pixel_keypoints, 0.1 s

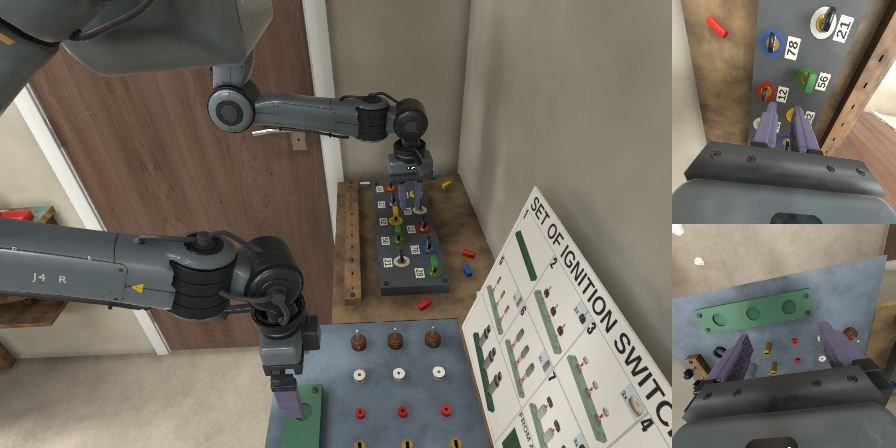R -58 224 625, 10 80 59, 2 -60 80, 94. L 174 -51 1002, 11 80 59, -99 9 6, 22. Base. Camera 652, -10 -80 -59

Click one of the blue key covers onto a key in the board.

R445645501 L590410462579481464598477465 B500500500
